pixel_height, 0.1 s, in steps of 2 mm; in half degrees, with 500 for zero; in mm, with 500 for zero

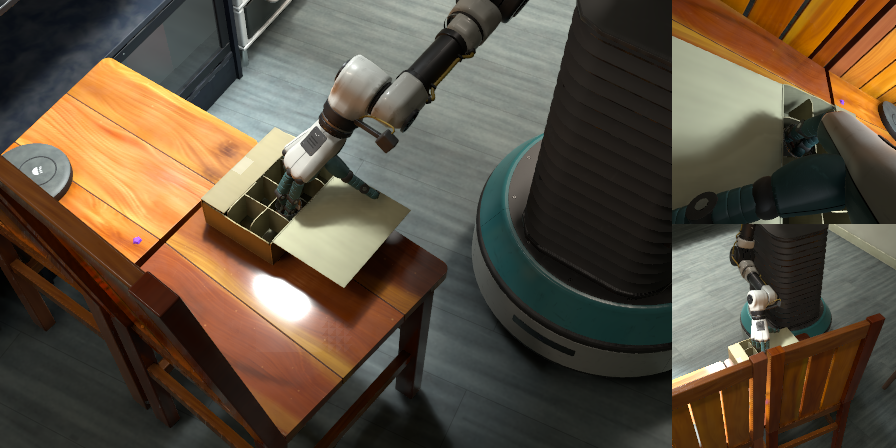R -59 1192 905, 0 100 0, -84 0 -54, 96, tips 86 -26 90, 21 102 125, 3 85 126, -10 40 67, -21 38 63. Camera 1695, -1 82 58, 100 2 0

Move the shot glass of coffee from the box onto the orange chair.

R313195251500500500500t500500500i503504499m498486498r500500500l500500500
